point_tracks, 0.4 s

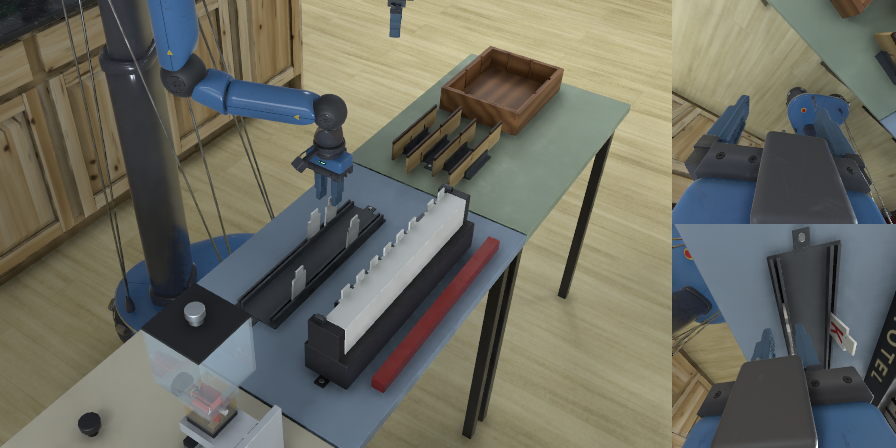R -16 -64 1774, -1 76 65, 82 38 -43, 31. L 167 -558 2180, 0 76 65, -11 65 -75, 94. Base. Camera 1202, 0 -76 -65
0: (328.3, 151.5, 1.696)
1: (319.0, 190.5, 1.785)
2: (337.3, 198.8, 1.763)
10: (397.3, -17.8, 2.102)
11: (393.7, 32.8, 2.137)
12: (395.9, 14.2, 2.223)
base: (0.000, 0.000, 0.000)

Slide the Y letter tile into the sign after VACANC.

0: (328.3, 151.6, 1.696)
1: (324.5, 193.1, 1.778)
2: (331.7, 196.3, 1.770)
10: (397.2, -17.9, 2.102)
11: (393.7, 32.8, 2.137)
12: (395.8, 14.2, 2.223)
